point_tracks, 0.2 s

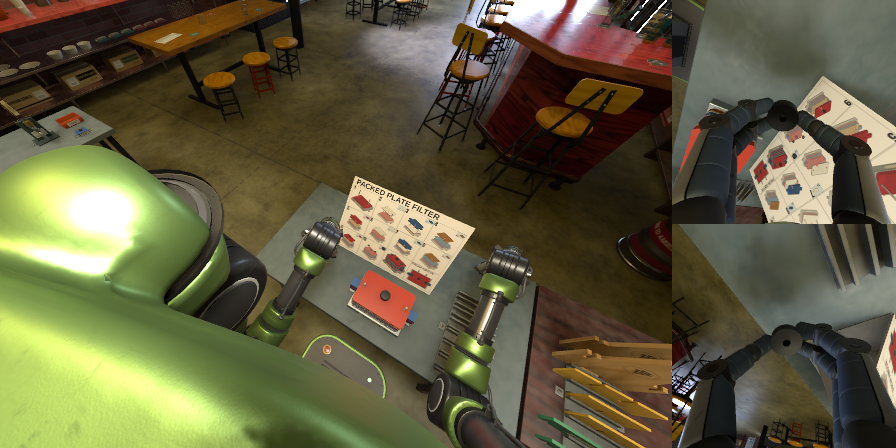R 524 143 776, 15 33 93, -84 54 -5, 22, tips 0 -19 144, 12 20 146, -12 20 146. L -12 80 784, 7 45 89, 8 -89 45, 22, tips 0 20 144, 12 -19 147, -12 -18 147. Base. Camera 881, 0 -55 -84
0: (505.4, 258.1, 0.665)
1: (491.0, 261.0, 0.777)
2: (481.3, 267.8, 0.775)
3: (0.000, -0.019, 0.144)
4: (0.012, 0.020, 0.146)
5: (-0.012, 0.020, 0.146)
10: (328.1, 231.3, 0.678)
11: (332.0, 240.2, 0.794)
12: (330.9, 251.4, 0.775)
13: (0.000, 0.020, 0.144)
14: (0.012, -0.019, 0.147)
15: (-0.012, -0.018, 0.147)
base: (0.000, 0.000, 0.000)

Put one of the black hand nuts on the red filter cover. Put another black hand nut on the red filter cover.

0: (491.2, 265.8, 0.626)
1: (474.9, 268.8, 0.739)
2: (468.7, 273.9, 0.737)
3: (0.000, 0.009, 0.129)
4: (0.012, -0.005, 0.135)
5: (-0.012, -0.005, 0.135)
10: (348.4, 244.7, 0.644)
11: (349.9, 257.0, 0.753)
12: (347.5, 264.3, 0.740)
13: (0.000, -0.009, 0.130)
14: (0.012, 0.008, 0.135)
15: (-0.012, 0.007, 0.136)
